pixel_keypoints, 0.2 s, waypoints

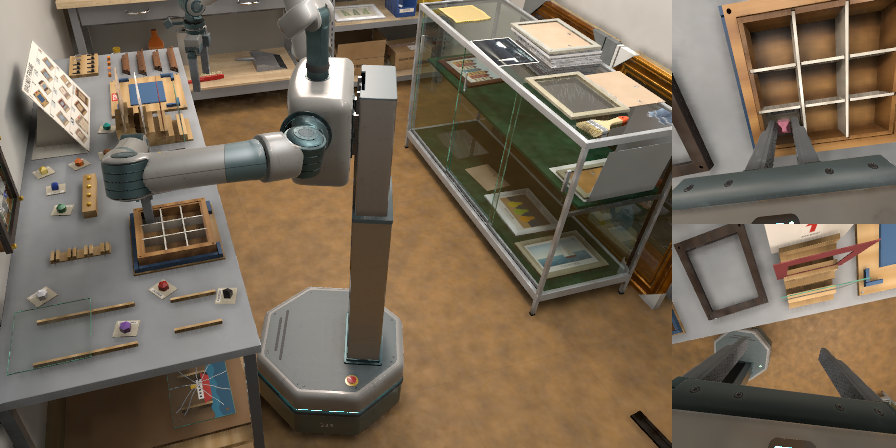R -461 -497 2094, -2 78 63, 5 -62 78, 128. L -561 -12 1845, -2 78 63, 30 60 -74, 26. Base. Camera 1190, 2 -78 -63

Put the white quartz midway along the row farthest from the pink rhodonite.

R361232500361297500370269500 L305432487312489487311475487 B500500500
